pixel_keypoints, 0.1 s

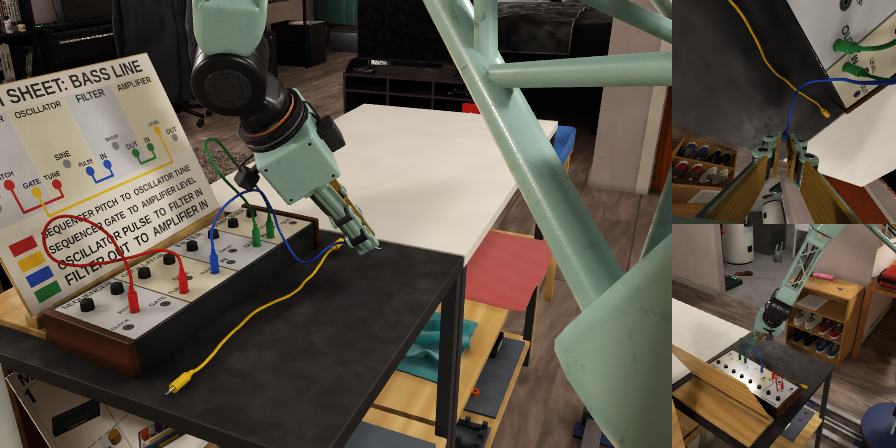R 37 17 978, 47 58 67, -22 -65 73, 11. Camera 1298, -2 -92 -40

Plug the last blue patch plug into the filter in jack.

R481425476504517489502502480
